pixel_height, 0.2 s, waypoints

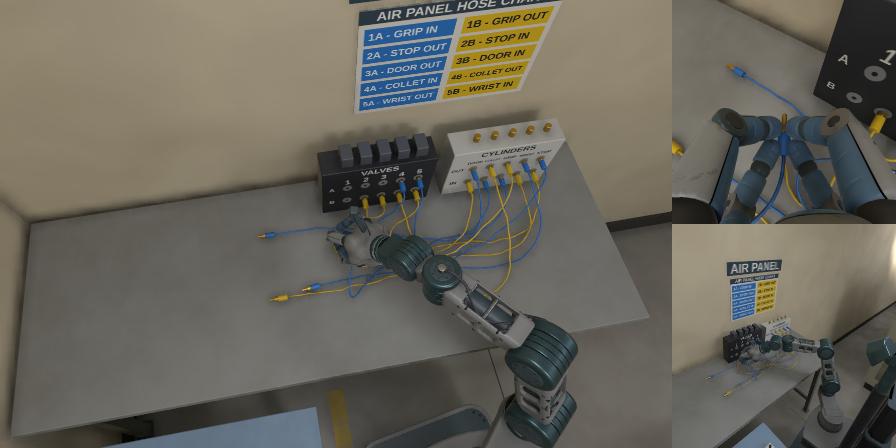R 17 1103 532, -52 68 52, 84 52 15, 14, tips 0 -16 158, 16 0 157, 0 18 158, -18 0 158. Base. Camera 1226, 0 89 45, 100 -1 0

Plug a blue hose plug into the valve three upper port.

R360218132500529499486t500500500i499500500m500479489r521500489 B500500500
